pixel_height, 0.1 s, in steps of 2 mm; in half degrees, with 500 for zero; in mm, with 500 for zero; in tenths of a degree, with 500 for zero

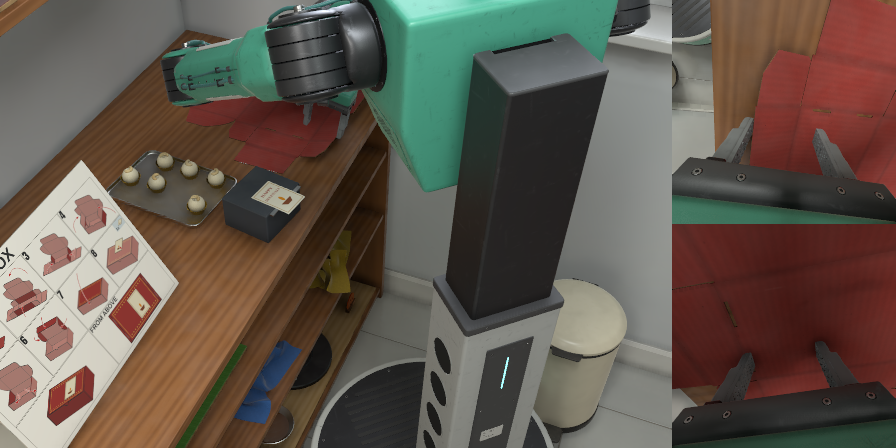R -82 1164 1691, -20 98 9, -39 0 -92, 75. L -33 1144 1521, -16 99 5, -90 -16 40, 73. Base. Camera 1999, 0 69 72, 100 1 0

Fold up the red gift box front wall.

R305094411500500499501 L319117437505500510499 B500500500
